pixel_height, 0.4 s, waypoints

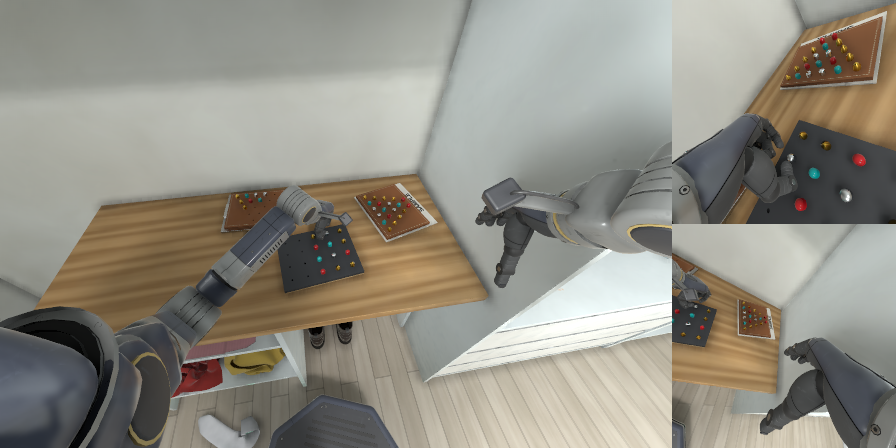R 247 322 236, 0 100 0, 18 0 98, 96, tips 15 -12 123, 21 106 124, 4 106 125, -13 107 122, -28 104 102. L -33 587 491, 0 100 0, -31 0 -95, 12, tips 17 -28 106, 17 -66 108, 6 -43 74, -10 -41 66, -21 -39 59. Base. Camera 619, 0 75 66, 100 0 0

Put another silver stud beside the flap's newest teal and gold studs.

R492245297 L324231024500500500499t500500500i500501500m500500501r500500500l500500500 B500500500
